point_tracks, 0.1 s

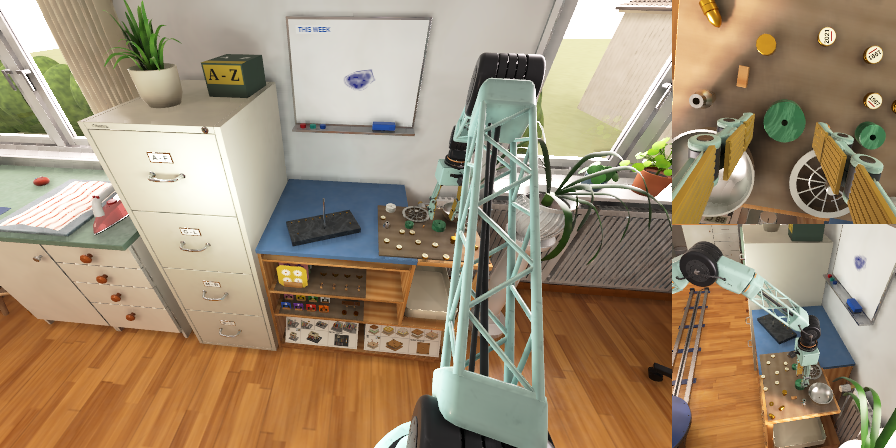R 464 -45 1241, 0 79 61, -100 -3 4, 74. Base. Camera 817, 0 -79 -62
0: (447.8, 189.1, 1.167)
1: (452.0, 213.1, 1.239)
2: (430.2, 212.5, 1.243)
base: (0.000, 0.000, 0.000)

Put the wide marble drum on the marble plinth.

0: (446.7, 193.4, 1.179)
1: (451.1, 217.3, 1.248)
2: (429.2, 215.9, 1.256)
